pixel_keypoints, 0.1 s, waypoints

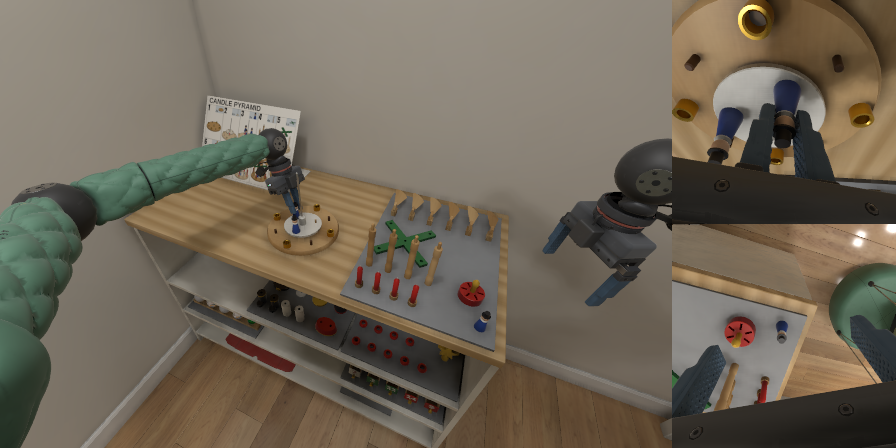R 427 87 546, -6 76 65, 8 65 -75, 110. L -128 -51 956, 27 85 45, 63 -51 59, 17. Base. Head 11 40. Camera 646, 0 -76 -65

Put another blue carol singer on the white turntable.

R768494495703532495756614495 L446422500461472495457477505 B500500500 E497500
